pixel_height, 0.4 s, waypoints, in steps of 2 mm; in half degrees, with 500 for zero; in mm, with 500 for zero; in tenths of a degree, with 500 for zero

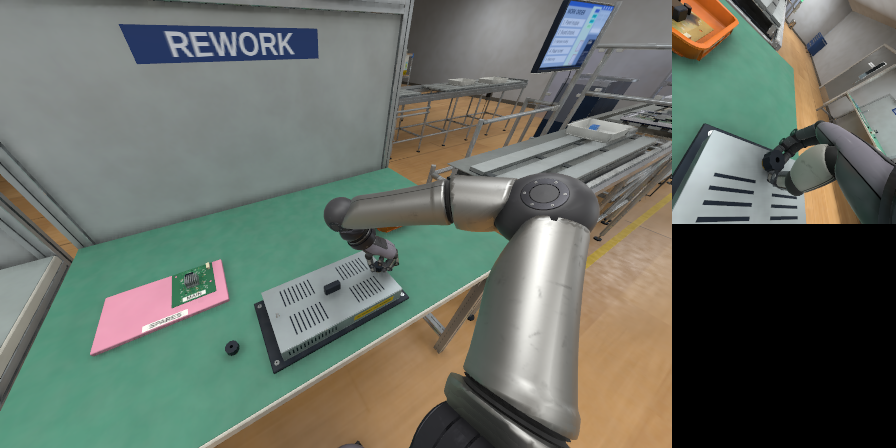R 109 442 371, 1 100 0, 100 -1 1, 16, tips 8 25 104, 19 55 105, 5 51 104, -9 36 46. Base. Camera 1306, 0 63 78, 100 0 0

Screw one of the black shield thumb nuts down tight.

R379259443500494502511t502494500i500507500m500508500r500500501 B500500500
